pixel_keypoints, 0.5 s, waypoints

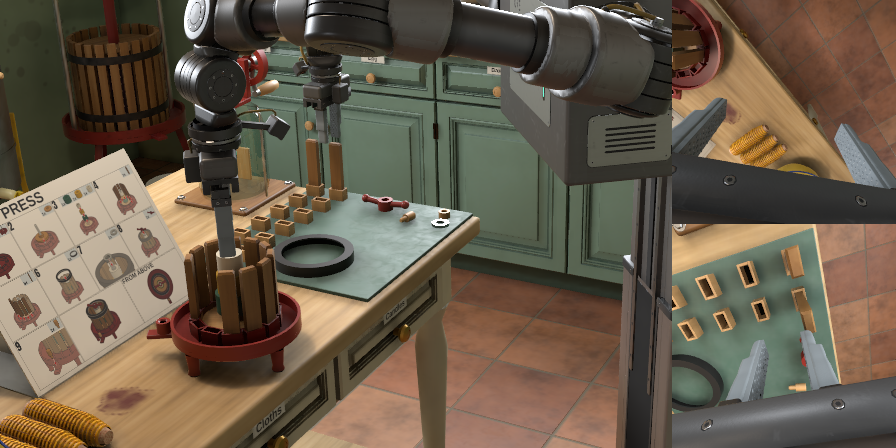R -13 -190 2382, 6 92 38, 57 -35 75, 34. L -148 8 1511, 6 92 39, 12 38 -92, 110. Base. Camera 916, -6 -92 -39

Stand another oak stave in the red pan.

R494280511490367511504355511 L381382500 B500500500
